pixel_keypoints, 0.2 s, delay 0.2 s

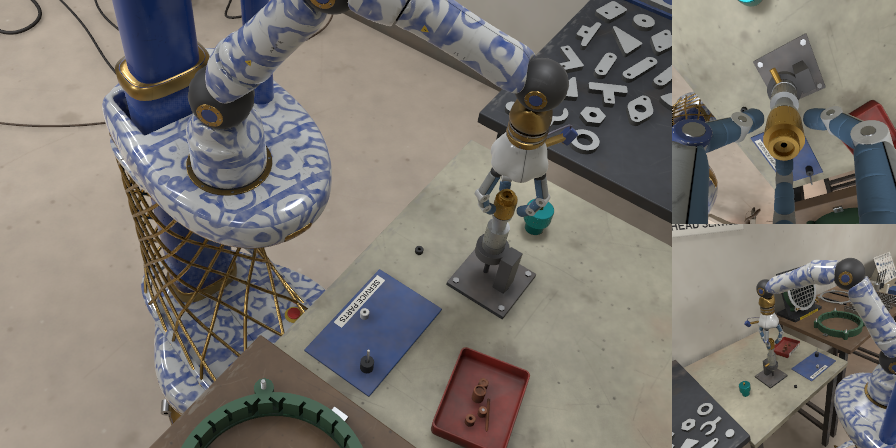R 279 -38 1314, -3 62 78, -7 78 -62, 42, tips 0 -29 146, 25 14 146, -25 15 146. Base. Camera 1213, 2 -62 -78

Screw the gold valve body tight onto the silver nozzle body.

R683388500652447496684480505t500500500i501501500m499500500 B500500500
